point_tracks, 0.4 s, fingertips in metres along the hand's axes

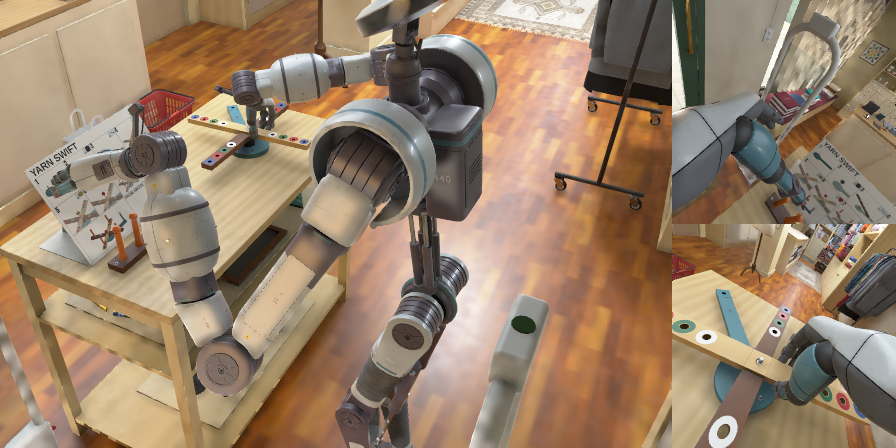R -256 -316 2222, -7 75 65, 46 -56 69, 34, tips 22 31 153, 30 84 155, 6 85 155. L -543 -113 1456, -40 1 91, 84 -39 38, 119, tips 21 14 152, 30 -130 154, 6 -130 154. Base. Camera 1182, 1 -80 -61
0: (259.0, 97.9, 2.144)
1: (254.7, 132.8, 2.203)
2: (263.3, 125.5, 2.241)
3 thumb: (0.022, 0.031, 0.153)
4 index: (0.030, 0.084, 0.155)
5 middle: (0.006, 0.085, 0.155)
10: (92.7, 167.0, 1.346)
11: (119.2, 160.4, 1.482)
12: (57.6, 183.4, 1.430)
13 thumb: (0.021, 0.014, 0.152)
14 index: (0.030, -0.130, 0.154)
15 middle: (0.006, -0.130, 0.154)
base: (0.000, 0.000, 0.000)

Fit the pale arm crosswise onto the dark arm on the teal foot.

0: (260.5, 98.9, 2.145)
1: (256.0, 132.5, 2.210)
2: (262.3, 127.3, 2.237)
3 thumb: (0.025, 0.061, 0.144)
4 index: (0.029, 0.065, 0.149)
5 middle: (0.006, 0.075, 0.151)
10: (92.9, 167.2, 1.347)
11: (119.5, 160.6, 1.482)
12: (57.8, 183.6, 1.430)
13 thumb: (0.021, 0.013, 0.152)
